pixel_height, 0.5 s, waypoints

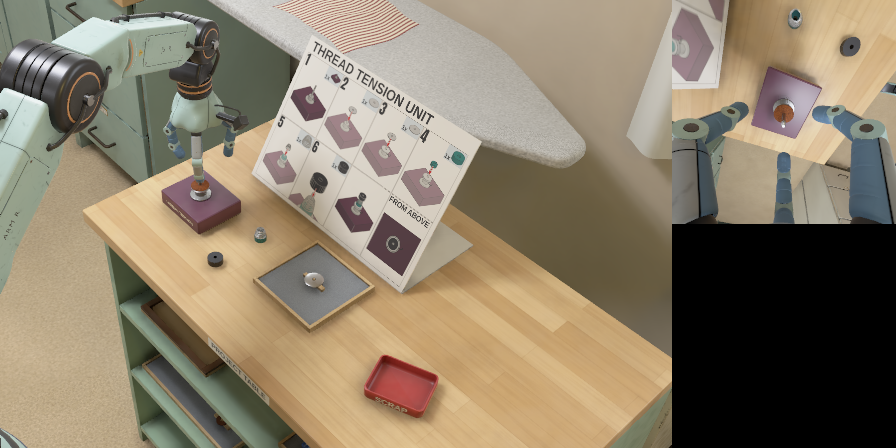R -196 1013 1253, 1 100 0, -84 1 -55, 79, tips 0 -53 147, 38 22 147, -38 22 147. Camera 1136, 3 68 73, 100 -5 0

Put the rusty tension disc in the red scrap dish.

R197159118500499500487t500510500i496498500m505498499
